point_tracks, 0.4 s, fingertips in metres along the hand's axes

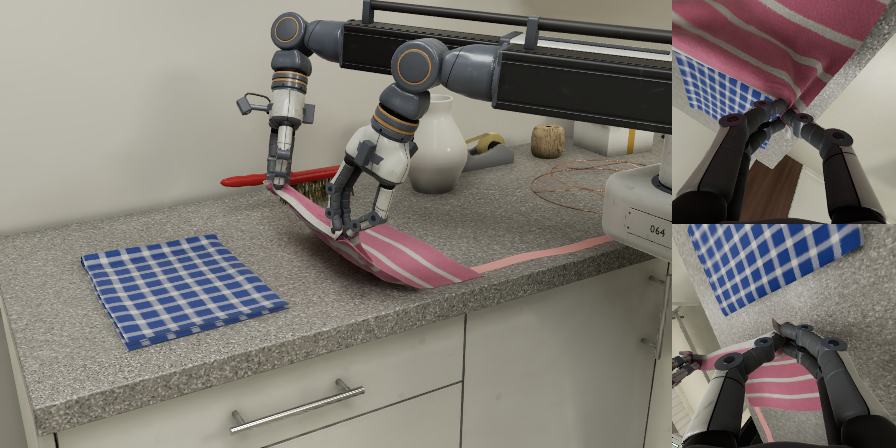R -95 -72 1244, -11 99 -8, -15 6 99, 0, tips 0 -8 146, 12 4 148, -12 4 147. L 15 1 1052, -38 82 42, 68 56 -47, 0, tips 0 8 146, 12 -5 147, -12 -5 147. Camera 1390, -3 -94 -35
0: (285.7, 108.0, 1.253)
1: (278.1, 178.7, 1.235)
2: (277.2, 180.1, 1.254)
3 thumb: (0.000, -0.008, 0.146)
4 index: (0.012, 0.004, 0.148)
5 middle: (-0.012, 0.004, 0.147)
10: (380.7, 149.1, 1.001)
11: (350.6, 227.4, 1.047)
12: (340.7, 219.4, 1.057)
13 thumb: (0.000, 0.008, 0.146)
14 index: (0.012, -0.005, 0.147)
15 middle: (-0.012, -0.005, 0.147)

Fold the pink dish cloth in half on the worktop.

0: (283.9, 86.9, 1.257)
1: (272.8, 153.3, 1.220)
2: (270.0, 156.4, 1.239)
3 thumb: (0.000, 0.000, 0.142)
4 index: (0.012, -0.004, 0.144)
5 middle: (-0.012, -0.001, 0.144)
10: (383.9, 124.3, 0.979)
11: (339.5, 198.2, 1.027)
12: (332.3, 188.5, 1.038)
13 thumb: (0.000, -0.001, 0.142)
14 index: (0.012, 0.002, 0.144)
15 middle: (-0.012, 0.002, 0.144)
